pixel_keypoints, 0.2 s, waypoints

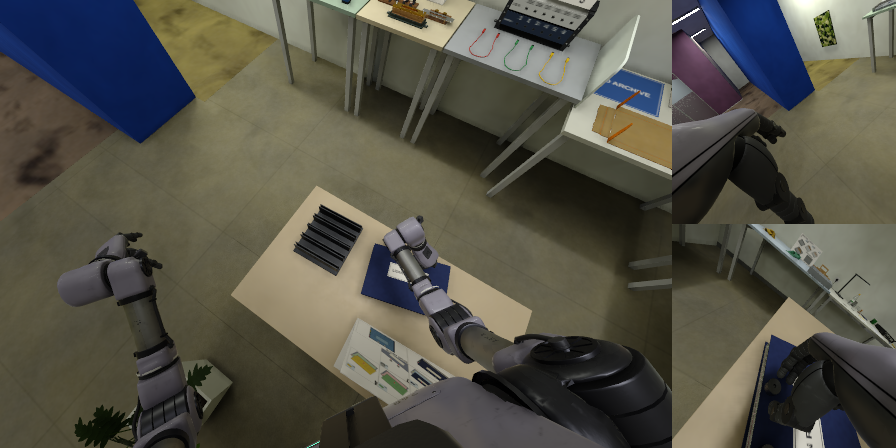R 344 136 927, 0 36 93, 82 53 -21, 33, tips 15 24 124, 23 72 125, 5 72 125, -11 40 65, -27 38 59. L -555 80 671, 0 22 98, 70 70 -16, 96, tips 15 12 123, 26 -105 124, 5 -106 125, -16 -106 122, -40 -102 103. Base. Camera 1766, 0 -36 -93

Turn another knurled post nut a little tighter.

R588535504569542501585550506t500496501i500501500m500502501r500500500l500500501 Lt500500500i500500500m500500500 B500500500
